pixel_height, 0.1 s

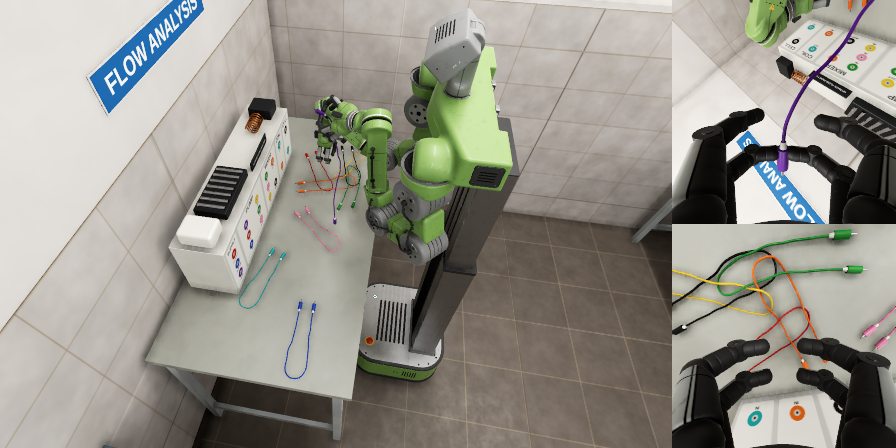R -36 1137 1293, 0 100 0, -33 0 -95, 26, tips 18 -21 130, 18 21 130, -18 21 130, -18 -21 130. L -34 725 1025, -57 39 72, -35 68 -64, 52, tips 18 38 133, 18 -30 147, -18 -11 129, -18 10 129. Base. Camera 1284, 0 78 63, 100 0 0

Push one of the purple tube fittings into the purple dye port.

R326157146500500500501t500500500i500500500m500500500r500500500 L323109577501501505499t500500500i500500500m500536467r500465467
